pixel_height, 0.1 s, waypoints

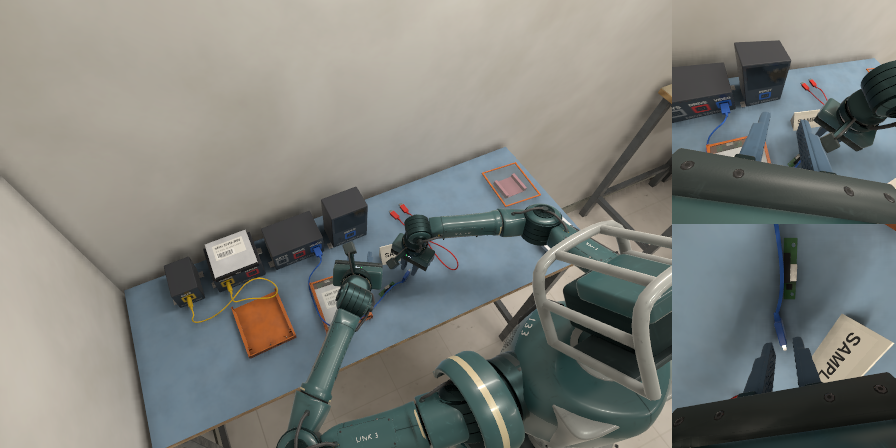R 170 1160 607, 0 100 -1, -82 0 57, 23. L 25 973 545, 10 57 82, 99 -1 -11, 34. Base. Camera 1196, -3 83 55, 100 4 0

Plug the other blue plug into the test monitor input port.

R407269022501499500500 L359255222 B500500500
